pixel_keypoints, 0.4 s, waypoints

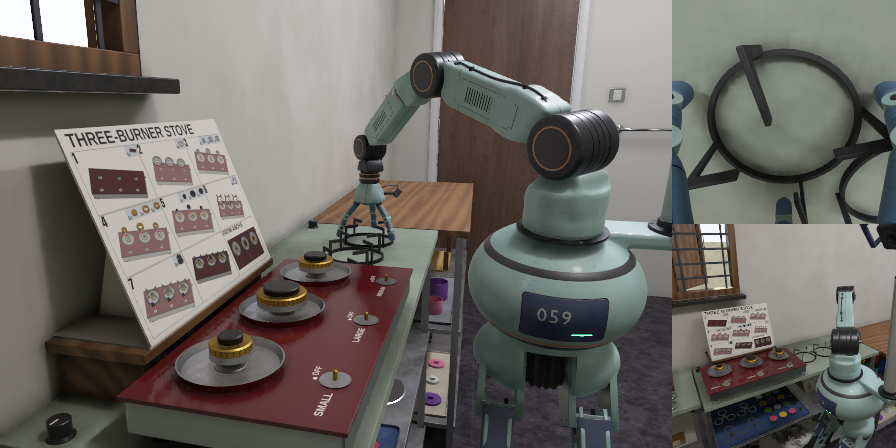R 97 24 1573, 0 97 23, -26 22 -94, 142, tips 0 -89 143, 76 44 143, -77 44 143. Base. Camera 408, 0 -97 -23

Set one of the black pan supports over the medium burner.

R532460502536509502526530503t500506503i493496503m506497504 B499500500
